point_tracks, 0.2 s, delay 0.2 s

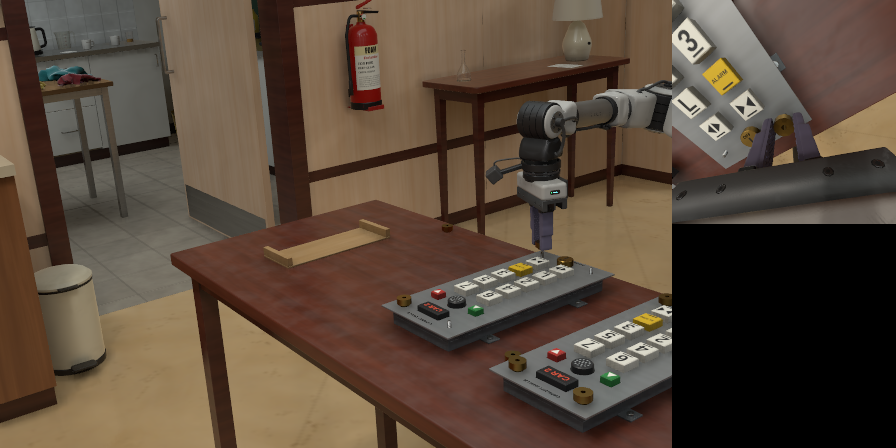R 377 31 1518, 9 95 30, -20 -28 94, 24. Base. Camera 585, -8 -95 -30
0: (540.1, 176.4, 1.482)
1: (546.0, 243.3, 1.497)
2: (535.7, 236.1, 1.538)
base: (0.000, 0.000, 0.000)

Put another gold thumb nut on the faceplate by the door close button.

0: (539.7, 181.4, 1.486)
1: (544.8, 247.5, 1.505)
2: (536.0, 241.3, 1.540)
